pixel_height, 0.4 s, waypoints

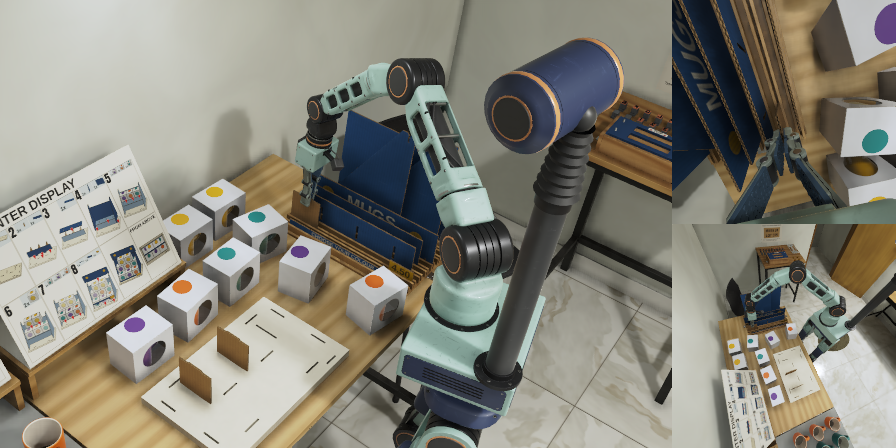R 39 1310 1664, -9 100 2, -60 -3 -80, 3. Base. Camera 1388, 6 64 77, 100 -9 0

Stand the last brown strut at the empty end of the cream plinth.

R308184132500500499497 B500500500
